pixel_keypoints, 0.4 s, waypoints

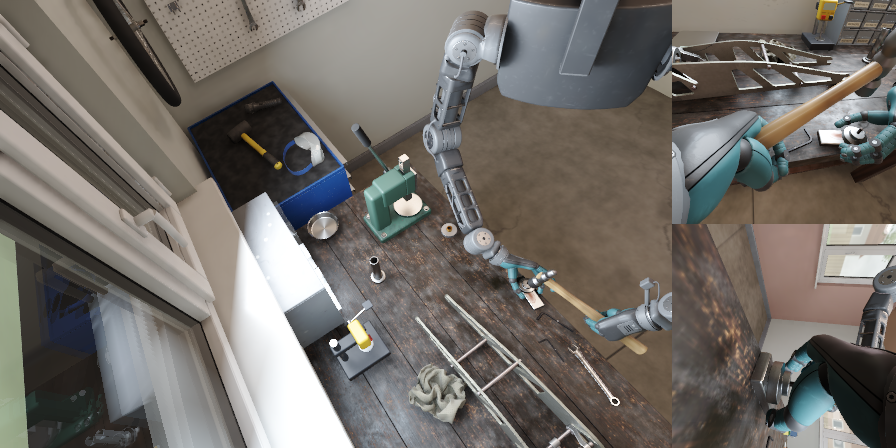R 595 208 1186, 29 96 -2, 94 -29 -16, 55, tips 17 20 124, 21 74 125, 4 106 125, -13 107 121. L 710 249 1081, 4 -5 100, 72 -69 -6, 0, tips 10 -60 110, 19 -39 102, 6 -42 68, -9 -36 58. Base. Camera 1243, -20 -52 -83

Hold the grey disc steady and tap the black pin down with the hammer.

R680543501681604501703595502t499500500i500499501m500499501 L805641425768604430762613430t506479484i497506494m500502495r497495503 B500500500
